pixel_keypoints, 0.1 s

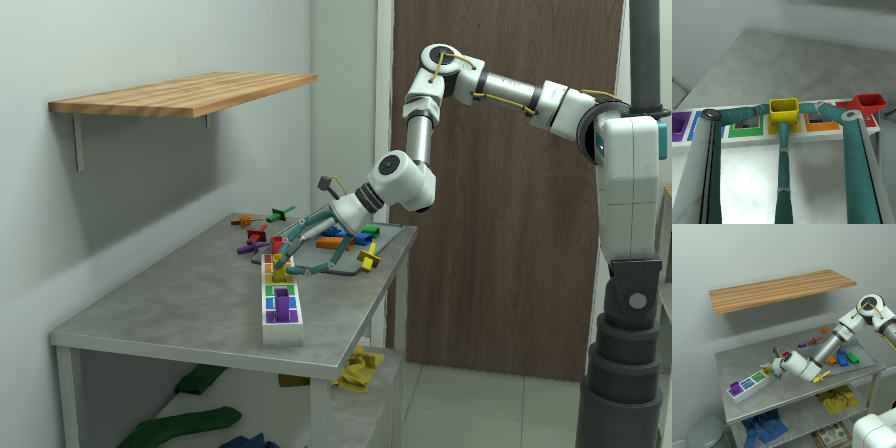R -102 84 1527, -77 62 16, 30 13 94, 32, tips 0 -28 199, 25 14 199, -9 5 195. Base. Camera 567, 1 -96 -27

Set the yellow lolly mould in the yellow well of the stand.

R494507500445561505452563495t499513497i489483495m500500500 B500500500
